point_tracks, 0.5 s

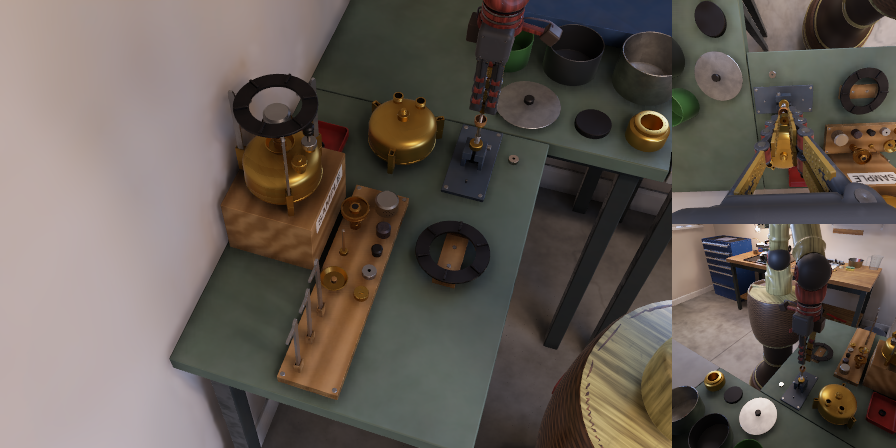R 256 -216 1348, 2 58 82, -33 78 -54, 13. Camera 1162, -2 -57 -82
0: (495.1, 43.6, 1.249)
1: (486.8, 90.4, 1.356)
2: (482.5, 103.7, 1.339)

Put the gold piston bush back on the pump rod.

0: (494.5, 45.1, 1.253)
1: (486.1, 92.4, 1.359)
2: (482.3, 104.2, 1.343)
